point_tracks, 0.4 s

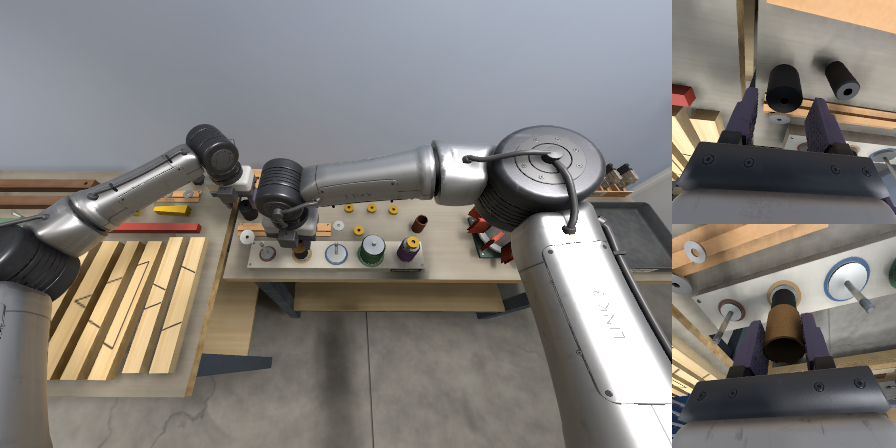R -84 32 530, 0 49 87, 100 8 -4, 37. L -240 -61 627, 0 49 87, 100 1 0, 53. Base. Head 0 61. Camera 1450, 0 -49 -87
0: (286.9, 207.9, 0.426)
1: (283.4, 236.7, 0.532)
2: (309.4, 238.9, 0.529)
10: (222.9, 167.3, 0.522)
11: (255.8, 199.4, 0.627)
12: (227.5, 199.2, 0.627)
base: (0.000, 0.000, 0.000)
head: (0.000, 1.061)

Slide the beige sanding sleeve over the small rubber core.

0: (287.9, 211.1, 0.435)
1: (285.1, 238.9, 0.541)
2: (308.9, 240.8, 0.539)
10: (223.8, 168.8, 0.526)
11: (256.3, 200.4, 0.631)
12: (228.2, 200.3, 0.631)
